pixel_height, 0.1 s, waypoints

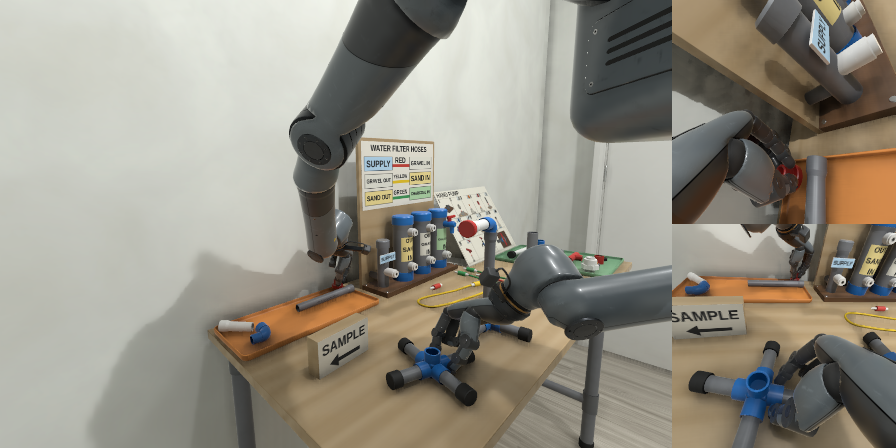R 182 331 516, -45 87 -19, -24 9 97, 11, tips 16 27 123, 25 64 125, 6 44 67, -13 41 59. L -1 310 899, -19 97 16, -27 11 -96, 10, tips 17 -33 123, 24 -55 124, 6 -64 124, -13 -42 57. Camera 351, -1 16 99, 100 4 0

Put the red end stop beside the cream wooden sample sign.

R445357021500500500489t501508498i499493498m500500498r500500500 L339275051500501500490t501490497i500504499m500507497r500499499
